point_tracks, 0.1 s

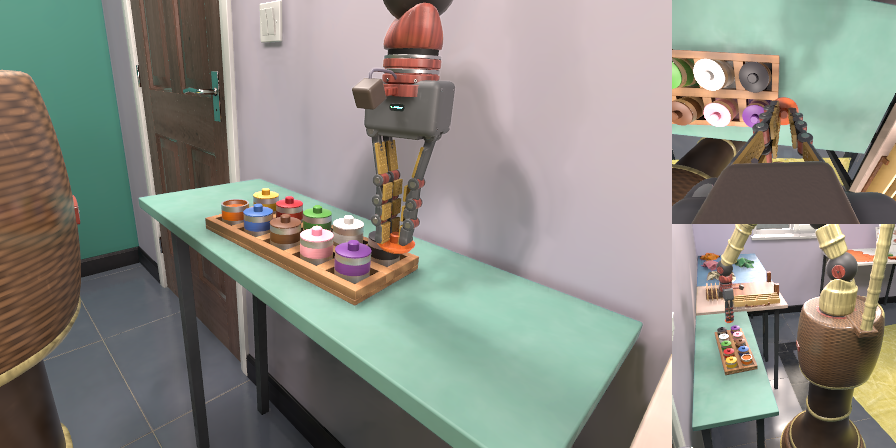R 79 4 505, -3 94 35, 79 23 -56, 14. Camera 275, 4 -94 -35
0: (404.6, 131.9, 0.463)
1: (384.9, 223.4, 0.514)
2: (407.7, 229.6, 0.495)

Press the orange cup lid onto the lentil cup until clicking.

0: (372.6, 111.3, 0.485)
1: (357.1, 201.2, 0.535)
2: (375.5, 205.9, 0.518)
